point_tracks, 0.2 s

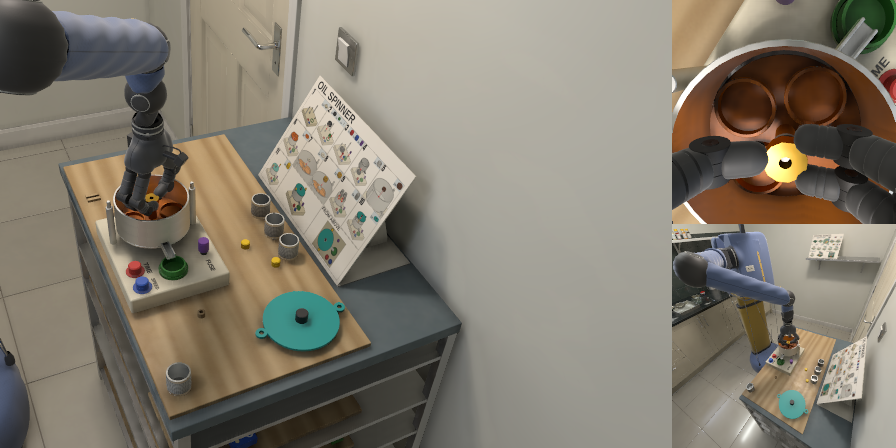R -383 -46 1523, -12 75 65, -46 54 -70, 17, tips 0 -22 158, 15 16 159, -15 19 160. Base. Camera 1141, 11 -75 -65
0: (148.9, 154.9, 1.444)
1: (157.5, 196.7, 1.536)
2: (146.2, 205.9, 1.510)
3: (0.000, -0.022, 0.158)
4: (0.015, 0.016, 0.159)
5: (-0.015, 0.019, 0.160)
base: (0.000, 0.000, 0.000)

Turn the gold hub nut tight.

0: (148.5, 154.4, 1.444)
1: (156.3, 199.2, 1.528)
2: (146.4, 202.6, 1.517)
3: (0.000, -0.010, 0.151)
4: (0.015, 0.008, 0.155)
5: (-0.015, 0.007, 0.154)
